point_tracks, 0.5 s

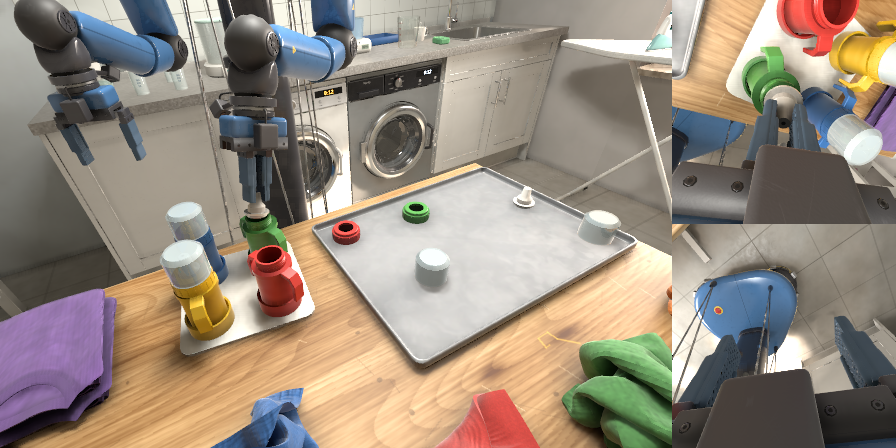R -440 -136 654, 7 81 59, -100 10 -1, 94. L -134 -51 556, -5 95 32, -74 18 -65, 15. Base. Camera 423, -7 -81 -58
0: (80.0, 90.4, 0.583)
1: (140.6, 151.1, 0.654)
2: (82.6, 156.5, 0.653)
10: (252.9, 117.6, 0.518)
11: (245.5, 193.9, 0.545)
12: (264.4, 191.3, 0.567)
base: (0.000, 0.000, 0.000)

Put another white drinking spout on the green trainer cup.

0: (80.1, 90.3, 0.584)
1: (140.7, 151.1, 0.654)
2: (82.6, 156.4, 0.653)
10: (243.6, 121.4, 0.498)
11: (248.8, 196.6, 0.549)
12: (259.4, 193.3, 0.560)
